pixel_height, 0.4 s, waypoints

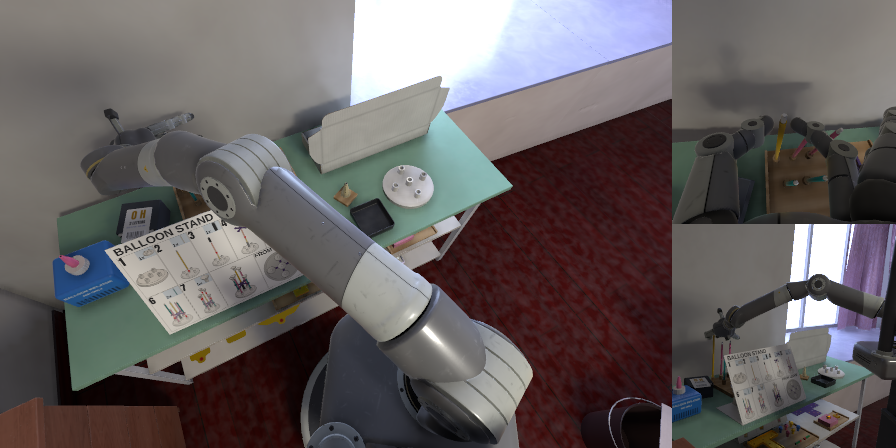R -513 670 640, -23 53 82, 95 -5 30, 22, tips 0 -26 175, 30 125 157, 0 19 178, -30 125 157. Camera 938, 0 87 49, 100 0 0

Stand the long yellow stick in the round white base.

R148138268500500500487t500506500i500500500m500492500r500500500
